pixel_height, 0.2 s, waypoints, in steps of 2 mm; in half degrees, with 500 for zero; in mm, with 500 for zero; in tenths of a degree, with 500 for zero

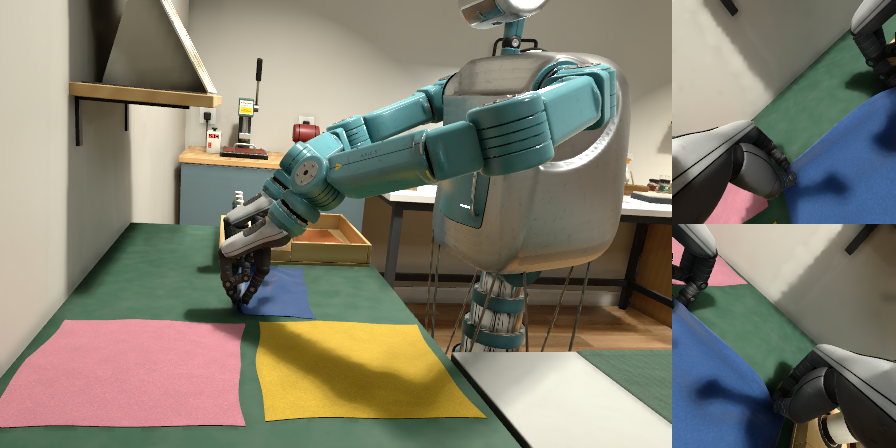R -155 310 956, 0 100 -3, -98 0 -18, 0, tips 10 40 124, 18 47 124, 6 44 66. L -121 309 767, 0 100 3, 99 0 17, 0, tips 16 -42 123, 16 -57 124, 7 -45 63. Base. Camera 1131, 2 22 97, 100 -9 0

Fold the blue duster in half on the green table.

R240259411500499499500t506498501i498509501m500499508 L240295412501499499500t500503500i500501499m500501507 B500500500
